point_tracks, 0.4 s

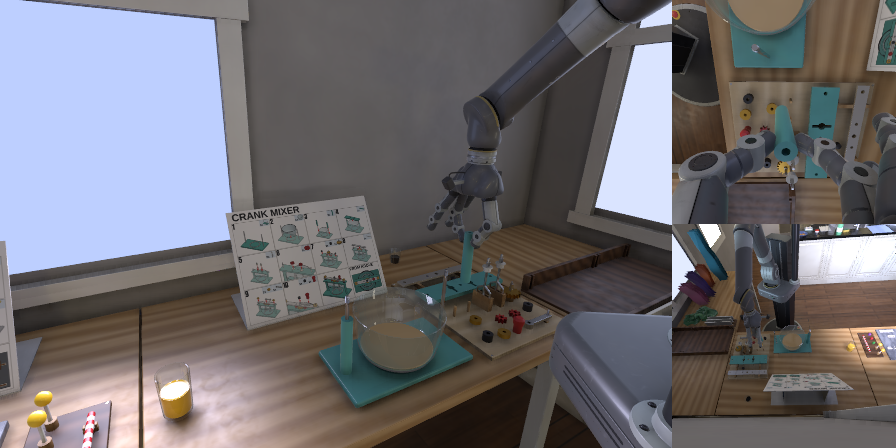R 317 29 851, -1 94 34, -42 -31 85, 17, tips 0 -20 175, 30 102 173, 0 20 177, -30 104 173. Base. Camera 1342, 1 -95 -32
0: (476.2, 185.7, 0.811)
1: (474.9, 238.0, 0.835)
2: (463.4, 232.7, 0.867)
3: (0.000, -0.020, 0.175)
4: (0.030, 0.102, 0.173)
5: (0.000, 0.020, 0.177)
6: (-0.030, 0.104, 0.173)
base: (0.000, 0.000, 0.000)

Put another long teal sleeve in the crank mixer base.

0: (467.5, 158.4, 0.737)
1: (464.1, 215.6, 0.767)
2: (456.6, 212.7, 0.786)
3: (0.000, 0.003, 0.164)
4: (0.030, 0.099, 0.175)
5: (0.000, -0.017, 0.158)
6: (-0.030, 0.108, 0.170)
